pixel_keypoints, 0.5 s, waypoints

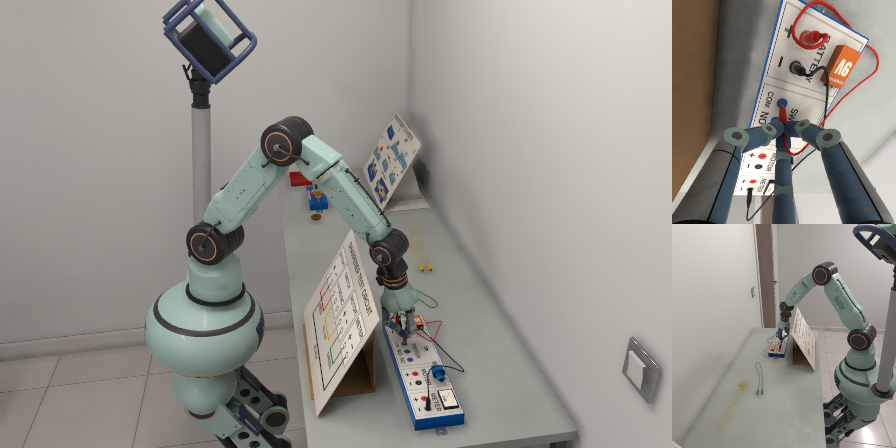R 179 274 1537, 21 87 45, 98 -16 -15, 0, tips 0 -9 146, 7 4 146, -6 3 147. Base. Camera 1054, -4 -88 -47

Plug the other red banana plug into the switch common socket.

R561600502563658502573657501t500508496i490493494m511494493 B500500500
